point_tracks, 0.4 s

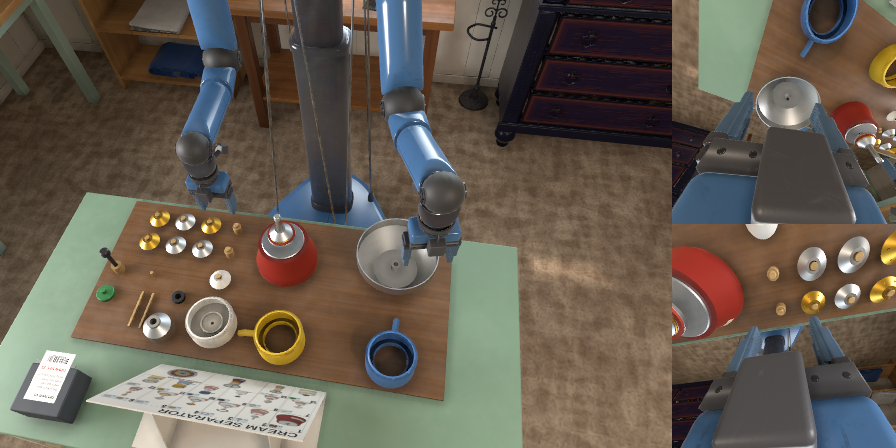R -308 -47 1273, 5 54 84, -98 -12 13, 70. L 194 68 1030, 3 55 84, -100 8 -1, 83. Base. Camera 1197, -4 -55 -84
0: (205.2, 176.5, 1.172)
1: (234.0, 206.9, 1.267)
2: (201.4, 202.9, 1.279)
10: (433.9, 224.2, 0.930)
11: (402.1, 256.9, 1.030)
12: (450.3, 253.2, 1.031)
base: (0.000, 0.000, 0.000)

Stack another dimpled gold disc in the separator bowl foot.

0: (196.2, 185.8, 1.251)
1: (223.7, 214.0, 1.346)
2: (193.1, 210.1, 1.358)
10: (433.8, 224.2, 0.930)
11: (402.0, 256.9, 1.030)
12: (450.2, 253.2, 1.031)
